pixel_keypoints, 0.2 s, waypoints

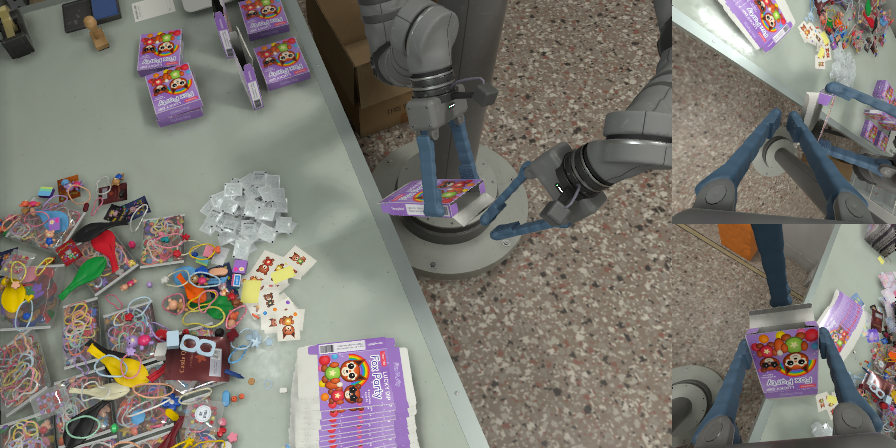R 184 -49 952, 23 91 35, -63 42 -66, 101. L 243 -1 917, -49 40 78, -57 -82 6, 10. Camera 1013, -8 -50 -86

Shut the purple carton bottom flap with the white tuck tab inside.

R602343500631434495597473504 L716466515645486511654512515
